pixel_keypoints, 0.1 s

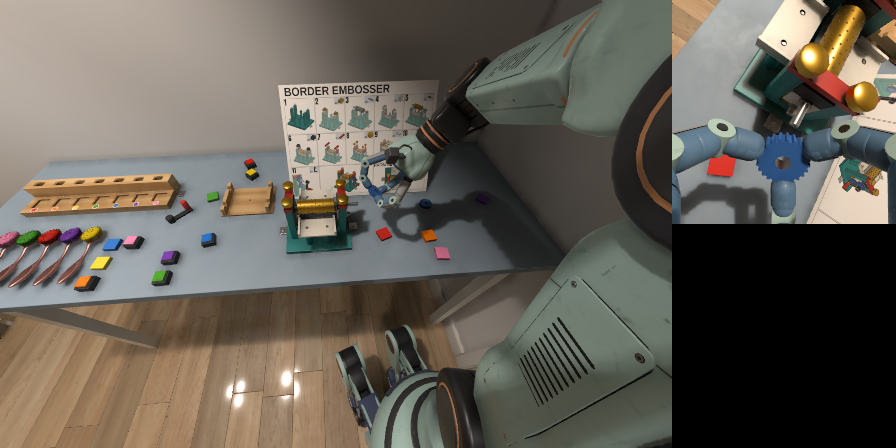R 85 -70 513, -56 55 62, -15 -81 57, 29, tips 0 -23 132, 19 11 132, -20 11 132. Base. Camera 507, 0 -60 -80

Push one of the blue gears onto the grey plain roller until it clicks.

R572392615528440567524425546t500503499i496498498m505498498 B500500500
